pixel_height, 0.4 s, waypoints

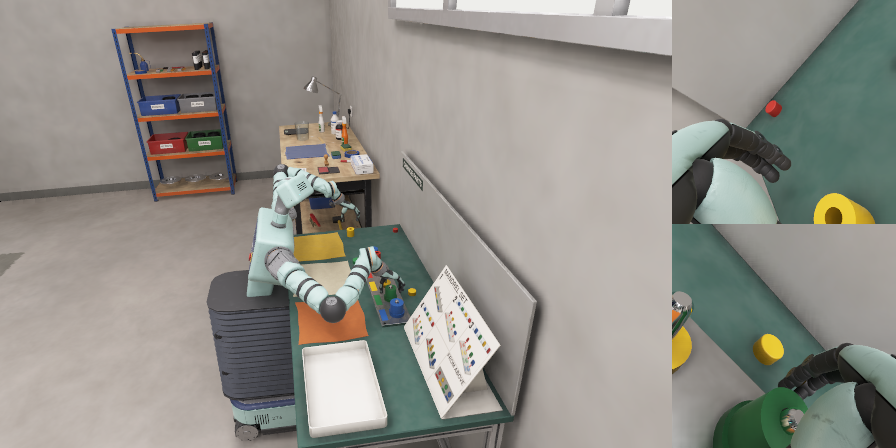R 178 1079 1512, -1 100 0, 99 1 12, 64, tips 13 1 105, 18 77 105, 3 77 105. L 28 1035 2097, 0 100 0, -99 0 -11, 60, tips 13 -3 105, 18 -75 105, 3 -75 105. Base. Camera 1131, -2 45 89, 100 4 0

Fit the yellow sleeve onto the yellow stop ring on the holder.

R389281096500500500501t500500500i500500500m500500500 L349222077500500500501t500501500i500500500m500500500 B500500500
